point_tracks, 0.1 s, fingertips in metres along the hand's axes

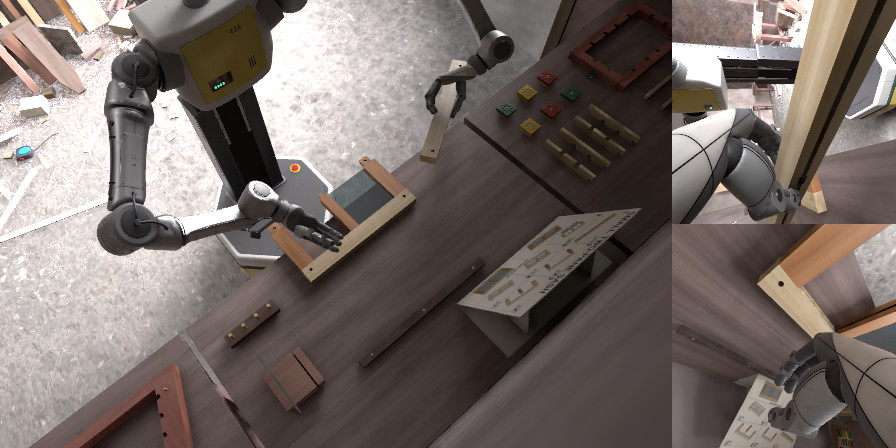R -10 53 1340, 82 40 -41, 35 22 91, 28, tips 15 29 134, 25 73 136, 7 72 135, -11 73 131. L 326 -342 1537, -19 95 26, 95 24 -21, 41, tips 14 -22 134, 25 -79 135, 7 -79 135, -11 -73 131. Base. Camera 1388, -8 -45 -89
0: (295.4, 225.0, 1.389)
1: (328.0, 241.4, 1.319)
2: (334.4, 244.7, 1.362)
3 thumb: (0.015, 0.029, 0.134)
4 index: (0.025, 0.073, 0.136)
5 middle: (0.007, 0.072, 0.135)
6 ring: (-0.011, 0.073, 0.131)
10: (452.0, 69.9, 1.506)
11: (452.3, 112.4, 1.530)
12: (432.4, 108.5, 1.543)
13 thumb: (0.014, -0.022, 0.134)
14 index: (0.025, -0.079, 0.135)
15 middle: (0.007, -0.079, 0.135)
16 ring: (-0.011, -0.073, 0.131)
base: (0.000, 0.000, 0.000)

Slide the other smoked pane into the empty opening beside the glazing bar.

0: (289.7, 230.2, 1.368)
1: (320.8, 252.8, 1.301)
2: (327.9, 253.5, 1.345)
10: (451.9, 69.6, 1.505)
11: (449.8, 111.7, 1.531)
12: (434.8, 108.8, 1.541)
13 thumb: (0.022, -0.056, 0.124)
14 index: (0.023, -0.057, 0.129)
15 middle: (0.006, -0.067, 0.132)
